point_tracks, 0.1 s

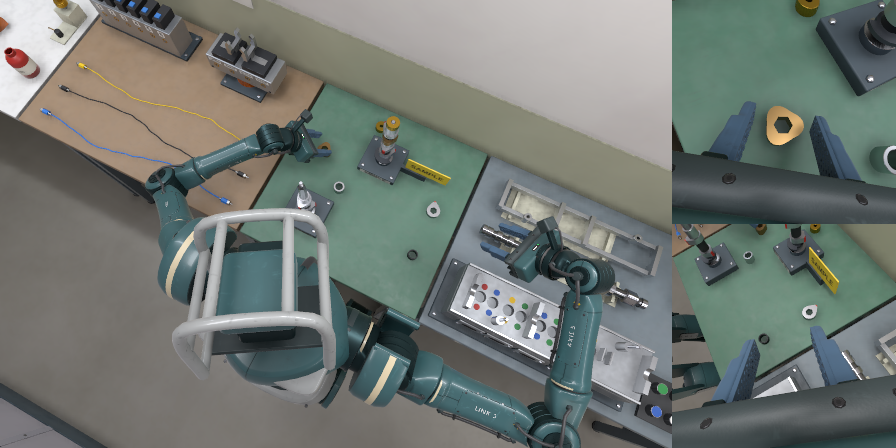R 351 30 902, -48 -30 83, 73 -66 18, 52. L -41 -238 1224, 62 -9 78, 44 87 -24, 55. Base. Camera 1162, 0 -27 -96
0: (544.0, 256.9, 0.803)
1: (484.1, 247.8, 0.896)
2: (505.5, 226.0, 0.909)
10: (293.1, 140.1, 1.130)
11: (326.6, 153.3, 1.214)
12: (315.8, 132.6, 1.233)
base: (0.000, 0.000, 0.000)

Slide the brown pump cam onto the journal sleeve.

0: (543.9, 256.9, 0.803)
1: (484.1, 247.9, 0.896)
2: (505.5, 226.0, 0.909)
10: (293.9, 141.9, 1.135)
11: (327.3, 153.7, 1.221)
12: (315.6, 133.6, 1.239)
